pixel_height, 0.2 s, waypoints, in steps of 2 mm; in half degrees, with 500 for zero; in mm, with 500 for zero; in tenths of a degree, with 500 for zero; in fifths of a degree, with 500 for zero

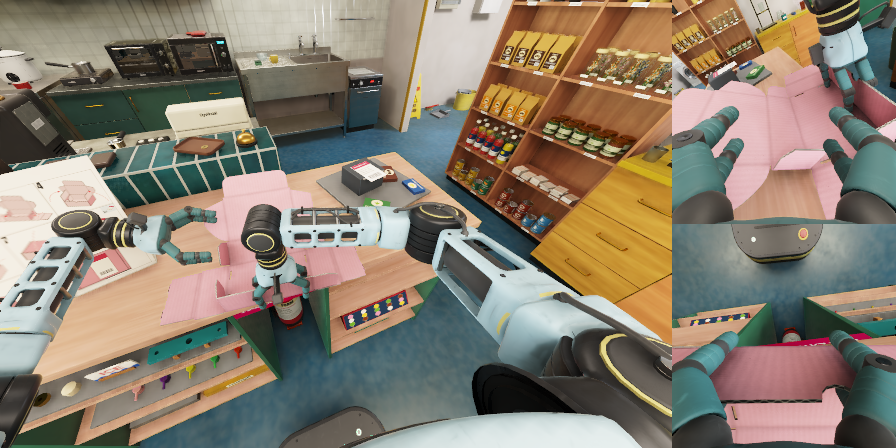R -127 510 270, 1 100 -3, -97 0 -26, 87, tips 19 -51 131, 19 52 131, -19 52 131, -19 -52 131. L -306 401 358, 92 32 23, 10 37 -92, 86, tips 19 51 132, 19 -51 131, -19 -51 131, -19 51 131. Base. Head -20 45. Camera 1386, 0 71 71, 100 0 0

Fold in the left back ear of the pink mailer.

R284293434498500499501t500499501i500500500m500488502r500511502 L208234492480495486500t500500500i500500500m500500500r500500500 B500500500
